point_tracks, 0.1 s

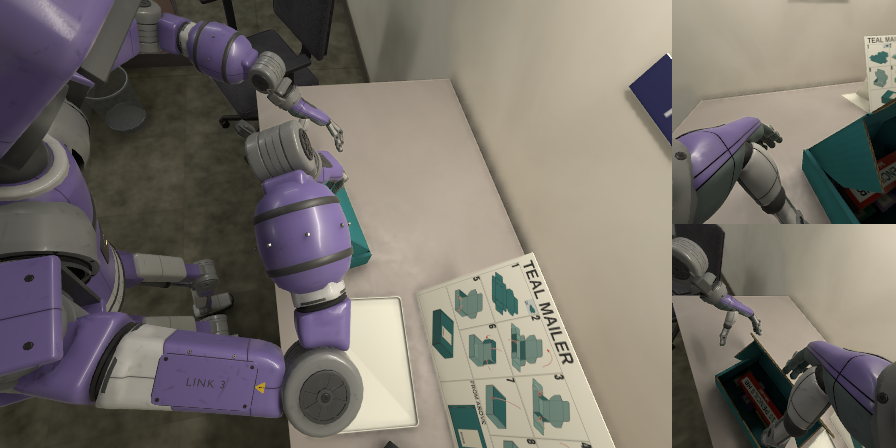R -54 -65 630, -25 46 85, 72 -50 48, 80, tips 15 -1 124, 21 94 125, 4 94 125, -13 95 122. L -51 -196 857, 1 81 59, -96 17 -21, 96, tips 16 17 121, 21 -110 122, 4 -110 123, -12 -111 119. Base. Camera 810, 9 -41 -91
0: (320.7, 150.1, 0.527)
1: (287.5, 201.8, 0.606)
2: (326.4, 178.7, 0.654)
3: (0.015, -0.001, 0.124)
4: (0.021, 0.094, 0.125)
5: (0.004, 0.094, 0.125)
6: (-0.013, 0.095, 0.122)
10: (313.7, 103.5, 0.787)
11: (294.5, 152.2, 0.845)
12: (336.9, 147.1, 0.869)
13: (0.016, 0.017, 0.121)
14: (0.021, -0.110, 0.122)
15: (0.004, -0.110, 0.123)
16: (-0.012, -0.111, 0.119)
base: (0.000, 0.000, 0.000)

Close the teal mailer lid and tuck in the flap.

0: (304.4, 162.2, 0.544)
1: (274.1, 210.8, 0.622)
2: (313.1, 187.7, 0.670)
3: (0.015, 0.000, 0.124)
6: (-0.012, 0.095, 0.122)
10: (320.7, 107.8, 0.791)
11: (297.1, 153.9, 0.848)
12: (340.0, 153.8, 0.869)
13: (0.015, 0.016, 0.121)
16: (-0.012, -0.110, 0.120)
